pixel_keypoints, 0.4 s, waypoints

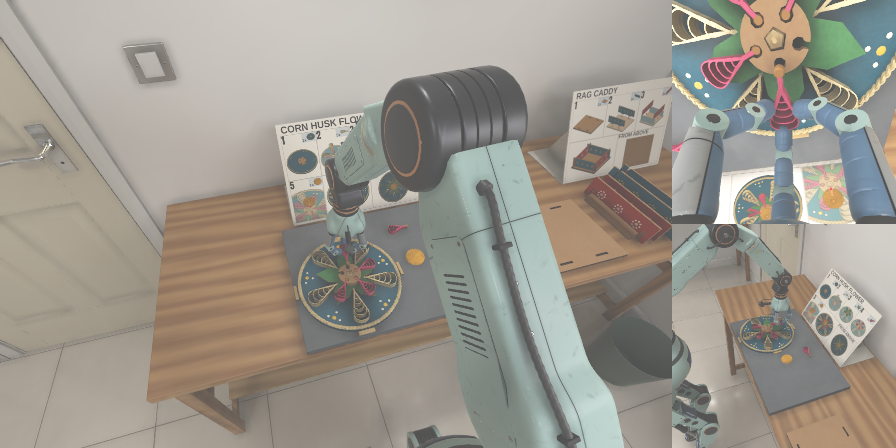R 23 60 828, 0 65 76, -90 -33 28, 20, tips 0 -18 146, 15 9 146, -16 9 146. Base. Camera 754, 0 -65 -76

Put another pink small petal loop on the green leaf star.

R508491504512539506503534500t500507496i489493495m510495495 B500500500
